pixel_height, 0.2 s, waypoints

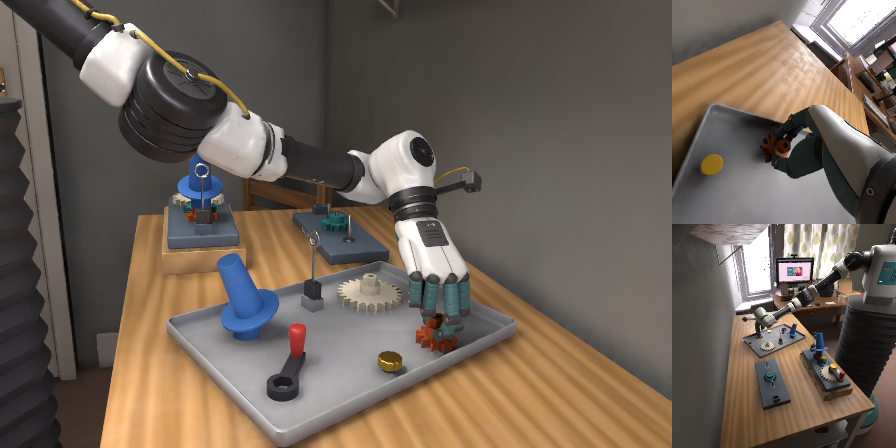R 148 321 624, 0 100 0, 33 0 -94, 24, tips 15 27 125, 24 66 126, 6 66 125, -10 40 66, -21 39 59. Base. Camera 354, 1 29 96, 100 -4 0

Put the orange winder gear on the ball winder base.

R436322032500500500484t504534485i497483494m499485493r500500497l501500497 B500500500
